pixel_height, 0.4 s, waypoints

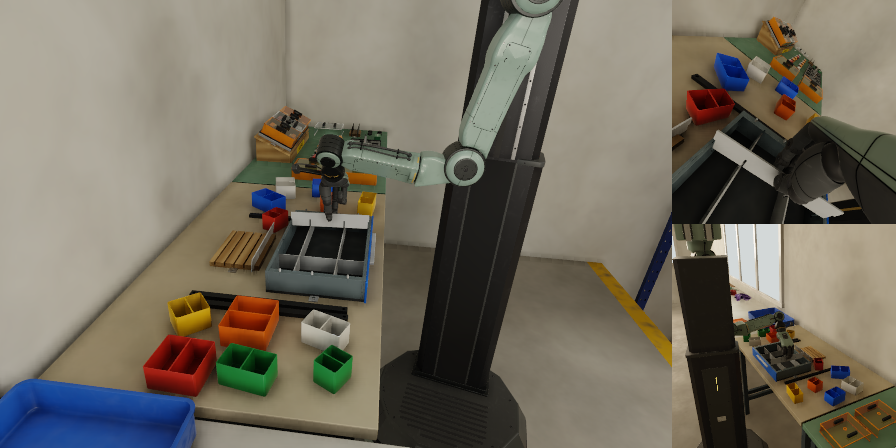R 3 552 1212, 2 100 -5, 16 4 99, 0, tips 19 48 148, 31 64 150, 8 65 149, -13 52 68. Base. Camera 653, 2 43 90, 100 -4 0

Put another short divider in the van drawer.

R329217089499500504500t502514495i498492497m500495497r500500500 B500500500
